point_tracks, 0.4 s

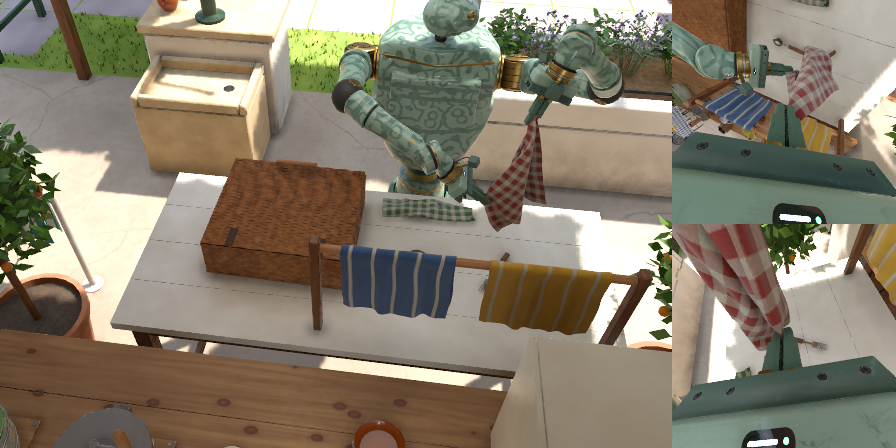R 410 -68 1707, 77 52 37, -16 72 -68, 2. L 491 -261 1560, -36 77 53, 93 33 15, 2. Base. Camera 1474, 0 -68 -73
0: (453.3, 174.7, 1.663)
1: (483.7, 195.8, 1.715)
2: (483.7, 201.3, 1.699)
10: (555.8, 76.9, 1.496)
11: (533.6, 121.0, 1.561)
12: (525.9, 117.9, 1.558)
base: (0.000, 0.000, 0.000)

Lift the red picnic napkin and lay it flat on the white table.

0: (436.9, 162.6, 1.651)
1: (461.4, 189.3, 1.713)
2: (461.0, 194.9, 1.696)
10: (556.4, 86.0, 1.505)
11: (535.2, 129.6, 1.572)
12: (527.0, 126.5, 1.568)
